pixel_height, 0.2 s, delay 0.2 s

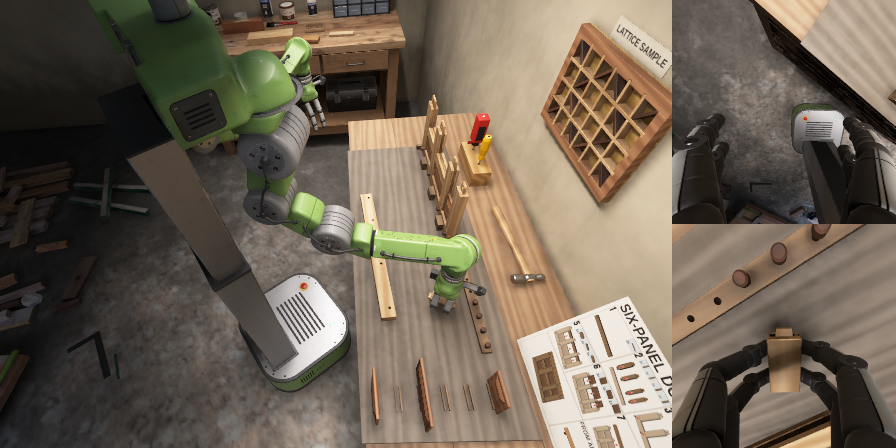R 244 937 438, 1 100 0, -46 0 -89, 23, tips 18 -19 146, 18 20 146, -18 20 146, -18 -19 145. L -162 758 1133, 0 100 0, 58 0 -81, 126, tips 18 74 147, 18 -74 147, -18 -74 147, -18 74 147. Base. Camera 989, -6 78 62, 100 8 0

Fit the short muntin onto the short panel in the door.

R454273129505521489485t500516494i500476490m500477491r500522491 L308117230500500500500 B500500500
